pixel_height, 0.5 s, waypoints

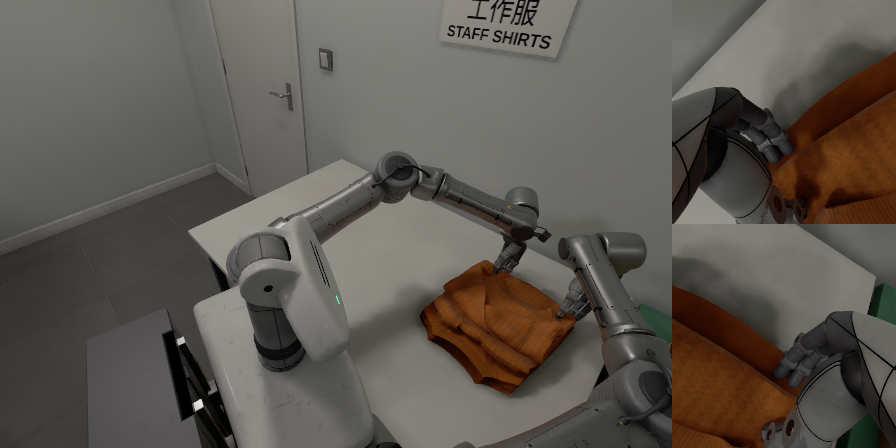R 582 722 519, -40 88 -25, 74 47 47, 45, tips 14 20 134, 25 81 136, 6 81 135, -11 82 131. L 476 728 669, -38 88 -28, -71 -47 -53, 45, tips 14 -20 134, 25 -81 135, 6 -81 135, -11 -82 131. Base. Camera 792, -1 63 78, 100 2 0

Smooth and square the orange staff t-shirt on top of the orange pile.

R562312065500500500499t500500501i500500500m500500500r500500500 L498271059500500500501t500500500i500499501m500500501r500500500 B500500500
